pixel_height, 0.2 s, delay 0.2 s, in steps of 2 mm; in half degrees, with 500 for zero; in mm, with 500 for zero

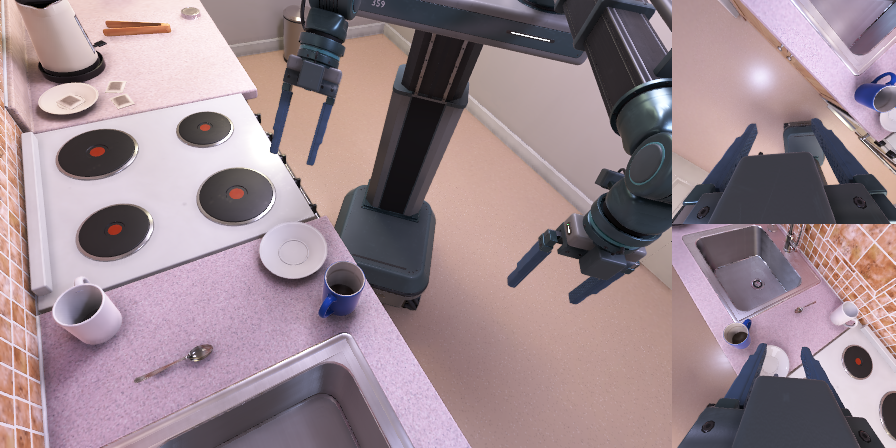R -28 412 457, -21 81 -55, -97 -12 20, 50. L 356 458 258, 0 100 0, -97 0 25, 80. Camera 1634, 8 79 61, 100 -10 0

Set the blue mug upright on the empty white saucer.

R347160630472493499500 L545286588500500500500
